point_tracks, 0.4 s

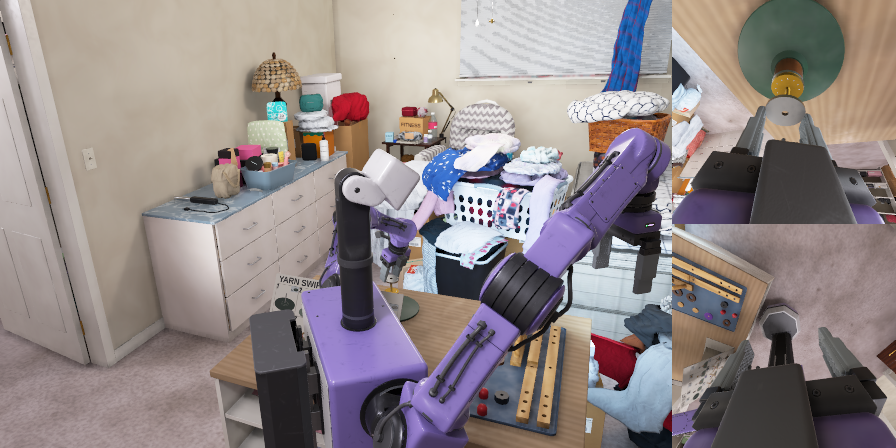R 501 87 929, 6 94 34, 20 33 -92, 94. L 193 183 1893, -15 79 60, -83 24 -51, 49. Base. Camera 1770, -6 -94 -34
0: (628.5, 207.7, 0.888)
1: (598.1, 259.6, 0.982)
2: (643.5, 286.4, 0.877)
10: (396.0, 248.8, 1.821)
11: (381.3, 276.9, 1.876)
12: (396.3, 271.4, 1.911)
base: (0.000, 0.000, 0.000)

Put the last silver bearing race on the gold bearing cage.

0: (628.8, 207.8, 0.887)
1: (598.3, 259.8, 0.981)
2: (643.8, 286.6, 0.876)
10: (396.5, 252.1, 1.822)
11: (382.7, 279.7, 1.880)
12: (395.7, 274.7, 1.910)
